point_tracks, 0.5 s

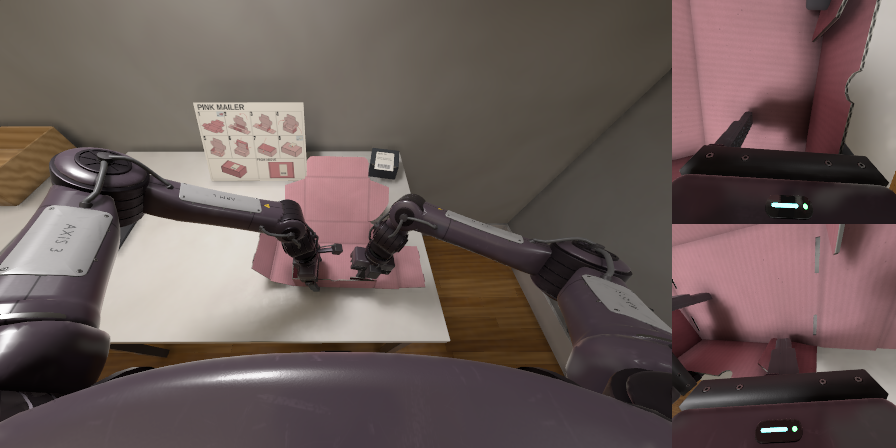R 73 161 682, -26 63 73, 96 19 19, 0. L -60 158 716, 15 56 82, -3 83 -56, 89. Base. Head 0 54. Camera 689, 0 -58 -81
0: (374.6, 255.1, 0.595)
1: (356.0, 275.4, 0.680)
2: (362.2, 276.4, 0.684)
10: (306.6, 255.9, 0.618)
11: (314.8, 289.4, 0.686)
12: (317.3, 256.8, 0.747)
base: (0.000, 0.000, 0.000)
head: (0.000, 0.948)

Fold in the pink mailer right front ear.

0: (381.6, 236.3, 0.557)
1: (362.7, 259.8, 0.646)
2: (369.3, 259.7, 0.651)
10: (306.9, 256.9, 0.630)
11: (315.0, 290.7, 0.693)
12: (317.7, 258.7, 0.757)
